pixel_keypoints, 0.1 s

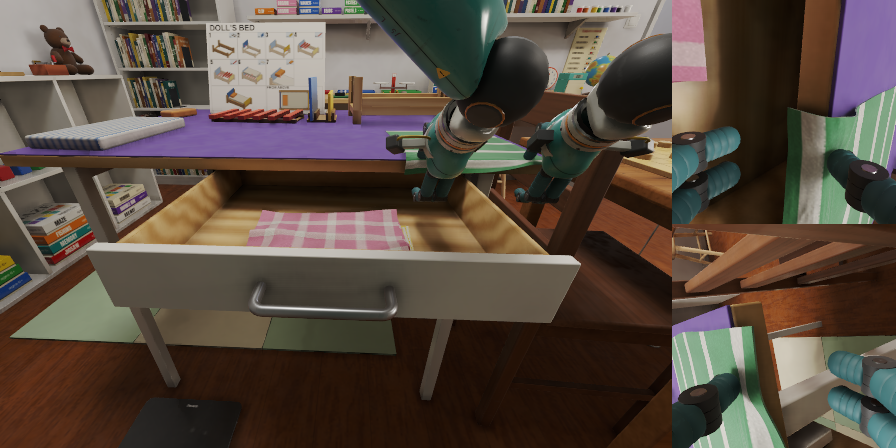R 331 -87 474, 21 17 96, -15 98 -14, 52, tips 0 -35 145, 12 34 147, -12 34 146. L 152 -90 481, 2 15 99, 2 -99 15, 51, tips 0 34 145, 12 -34 147, -12 -34 147. Base. Head 3 29. Camera 917, 0 -88 -48

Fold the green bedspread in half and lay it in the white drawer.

R734375502693396501690452502t500503500i500500500m500500500 L612379502586402500587448503t500493499i500500500m500500500 B500500500 E500499
